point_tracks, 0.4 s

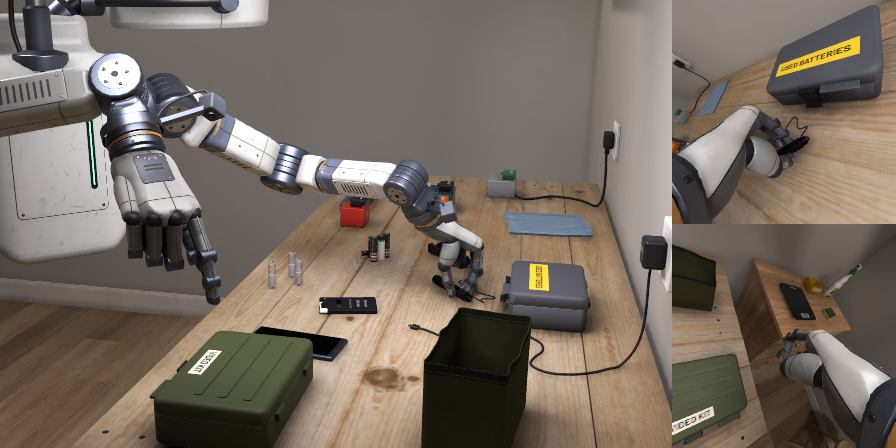R -169 60 863, 0 96 27, 53 23 -82, 0, tips 33 79 94, 29 110 121, 5 40 66, -10 38 59, -22 37 57. L 215 112 1412, 0 96 28, -91 11 -41, 11, tips 15 -32 124, 23 -57 125, 6 -58 125, -10 -42 56, -22 -42 51. Camera 504, 0 -96 -27
0: (169.5, 168.7, 0.831)
1: (172.3, 276.7, 0.871)
2: (179.2, 282.2, 0.855)
3: (0.033, 0.079, 0.094)
4: (0.029, 0.110, 0.121)
5: (0.005, 0.040, 0.066)
6: (-0.010, 0.038, 0.059)
7: (-0.022, 0.037, 0.057)
10: (461.8, 221.2, 1.378)
11: (451.0, 288.9, 1.405)
12: (466.1, 286.3, 1.418)
13: (0.015, -0.032, 0.124)
14: (0.023, -0.057, 0.125)
15: (0.006, -0.058, 0.125)
16: (-0.010, -0.042, 0.056)
17: (-0.022, -0.042, 0.051)

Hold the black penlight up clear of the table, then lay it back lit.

0: (179.9, 154.9, 0.843)
1: (188.9, 257.2, 0.896)
2: (197.2, 262.9, 0.880)
3: (0.033, 0.078, 0.095)
5: (0.005, 0.040, 0.064)
6: (-0.010, 0.037, 0.059)
7: (-0.022, 0.037, 0.054)
10: (462.2, 201.4, 1.366)
11: (453.5, 269.7, 1.395)
12: (463.7, 268.1, 1.403)
13: (0.017, -0.057, 0.114)
14: (0.021, -0.046, 0.120)
15: (0.005, -0.047, 0.120)
16: (-0.011, -0.042, 0.056)
17: (-0.021, -0.042, 0.051)
